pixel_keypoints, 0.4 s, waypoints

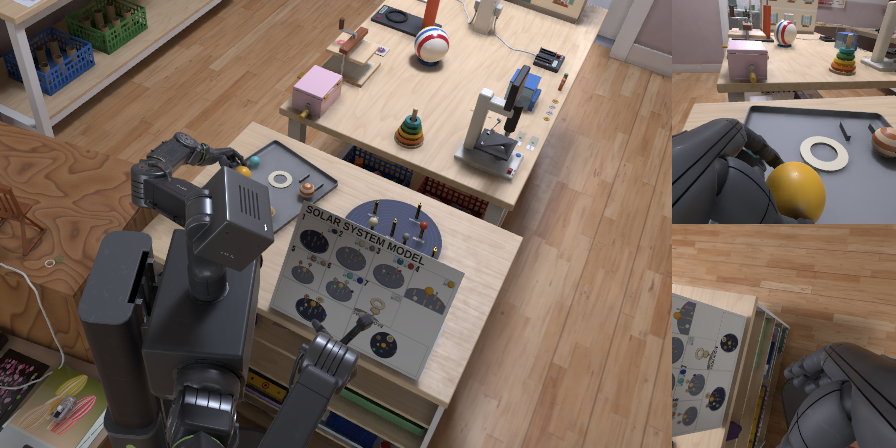R -10 206 1145, -31 -33 89, 45 77 44, 81, tips 13 -10 103, 18 89 104, 3 90 105, -11 90 102, -24 88 86. L -278 -147 1962, 57 71 41, -36 67 -65, 30, tips 12 -11 105, 12 -69 105, 5 -38 53, -9 -35 48, -18 -35 43. Base. Camera 1444, 10 -67 -74

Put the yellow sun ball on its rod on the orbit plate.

R517736500479648500506709500t500500500i500500500m500500500r500500500l500500500 L425324483446381483452371478t501481497i502519497m500500500r500500500l500500500 B500500500
